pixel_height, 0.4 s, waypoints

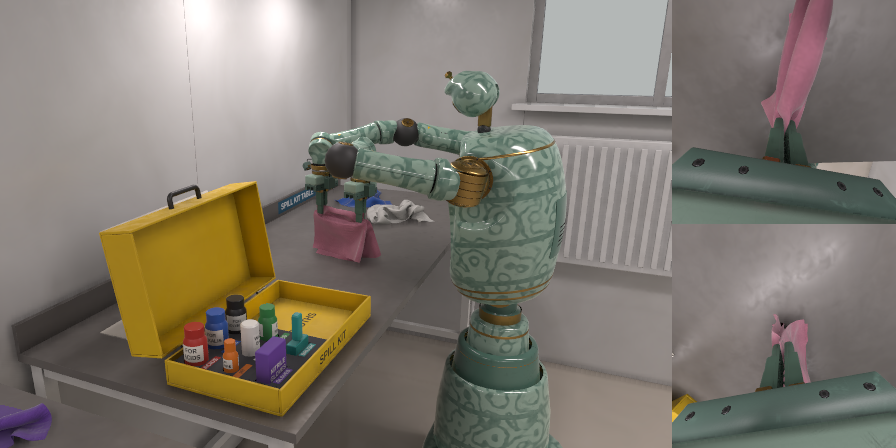R -50 520 1844, -1 100 -1, 65 1 76, 4. L 73 519 1740, 0 100 0, 63 0 77, 4. Base. Camera 667, 0 30 96, 100 1 0

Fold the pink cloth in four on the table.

R321202172500524502498 L352212172499523502498 B500500500
